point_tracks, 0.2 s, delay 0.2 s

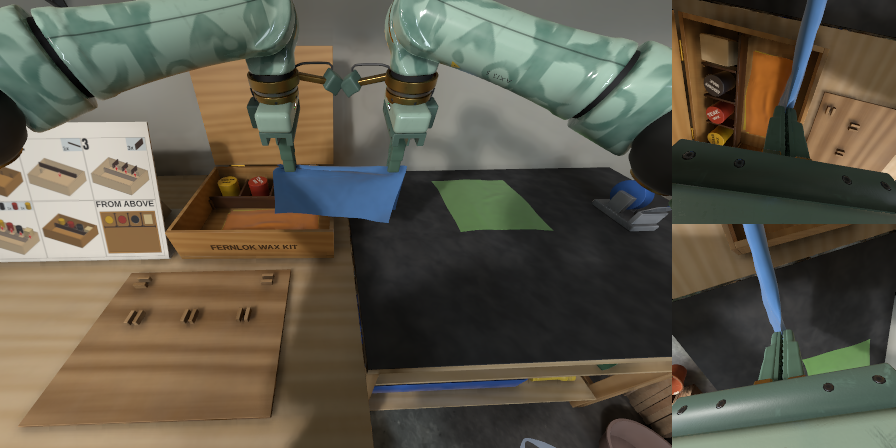R 107 -112 441, 2 62 78, 0 -78 62, 2. L -86 -113 442, 0 62 78, 0 78 -62, 2. Base. Head 0 42. Camera 438, 0 -74 -67
0: (406.2, 95.5, 0.348)
1: (393.3, 166.5, 0.435)
2: (391.5, 159.3, 0.448)
10: (276.4, 95.0, 0.348)
11: (288.2, 165.9, 0.436)
12: (289.6, 158.6, 0.449)
base: (0.000, 0.000, 0.000)
head: (0.002, 0.732)

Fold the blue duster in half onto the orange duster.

0: (406.2, 95.7, 0.348)
1: (393.2, 166.3, 0.436)
2: (391.6, 159.5, 0.448)
10: (276.5, 95.2, 0.349)
11: (288.4, 165.7, 0.437)
12: (289.7, 159.0, 0.449)
base: (0.001, 0.108, 0.000)
